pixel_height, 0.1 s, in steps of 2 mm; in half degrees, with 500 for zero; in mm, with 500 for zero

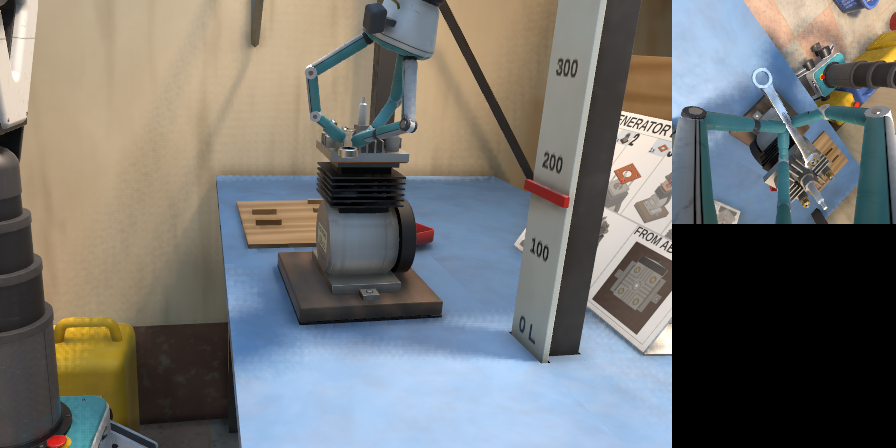R 19 141 743, -33 94 12, -48 -28 83, 6, tips 0 -4 166, 15 9 169, -6 2 167. Camera 1121, 1 29 96, 100 -5 0

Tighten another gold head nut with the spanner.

R342159491500505500494t500504498i492495495m506497496
